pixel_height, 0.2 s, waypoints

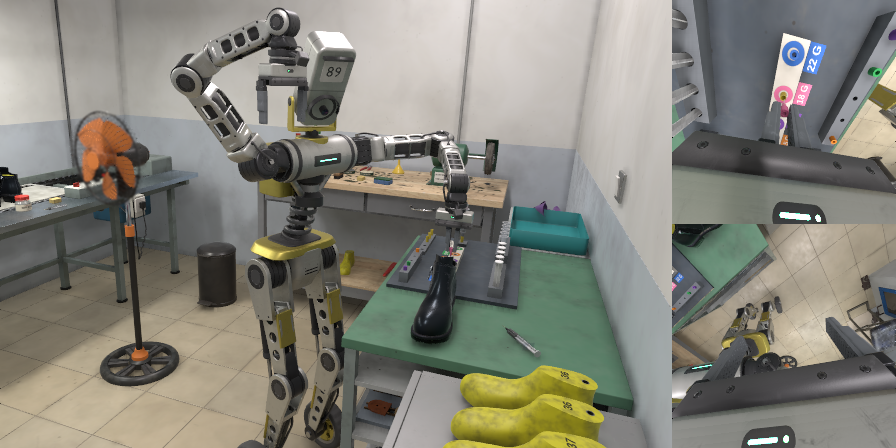R -121 108 1237, 0 100 0, -67 0 -74, 110. L 386 522 1550, 0 100 0, -94 0 35, 11. Base. Camera 624, 1 28 96, 100 -4 0

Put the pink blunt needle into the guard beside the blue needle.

R282117516 L451248098500500499497 B500500500
